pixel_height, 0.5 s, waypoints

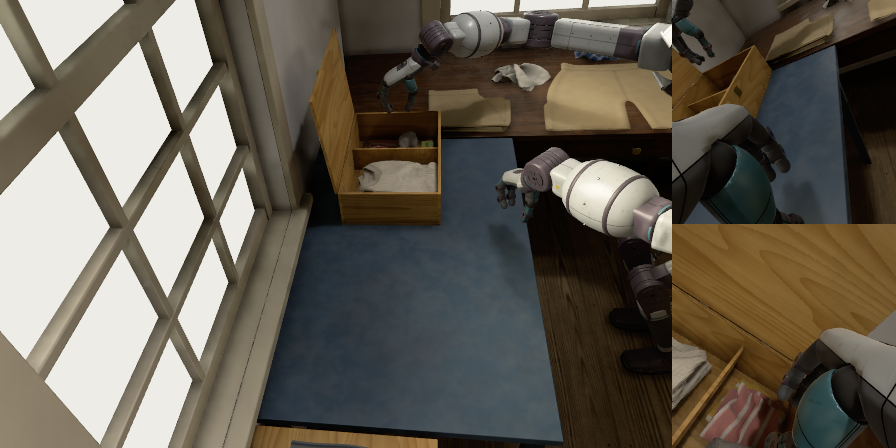R 100 960 1607, -2 100 0, -99 -2 14, 39, tips 22 29 153, 30 88 154, 6 89 154. L 388 1047 1150, 0 100 0, 35 0 -94, 50, tips 21 -23 153, 30 -94 154, 5 -93 154. Base. Camera 1156, -8 67 74, 99 11 0

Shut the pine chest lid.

R374060381506500549501t500498501i500500501m500500501 L516208109500500500501t500500500i500500500 B500500500
